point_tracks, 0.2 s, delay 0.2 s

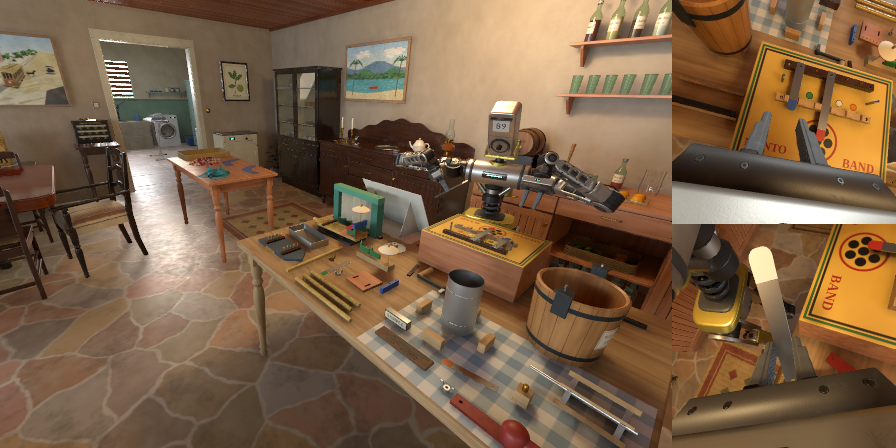R 589 -186 1644, 55 82 15, -30 37 -88, 23. L 796 -76 1281, -41 91 -2, -69 -29 66, 35. Base. Camera 729, 2 -92 -39
0: (434.5, 168.8, 1.625)
1: (445.8, 186.9, 1.663)
2: (445.9, 189.0, 1.625)
10: (538.6, 178.4, 1.284)
11: (519.9, 203.0, 1.299)
12: (534.5, 206.4, 1.262)
base: (0.000, 0.000, 0.000)

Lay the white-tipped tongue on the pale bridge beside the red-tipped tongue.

0: (456.1, 169.2, 1.555)
1: (464.6, 189.2, 1.596)
2: (465.5, 190.3, 1.578)
10: (538.6, 178.4, 1.284)
11: (519.9, 203.0, 1.299)
12: (534.6, 206.4, 1.262)
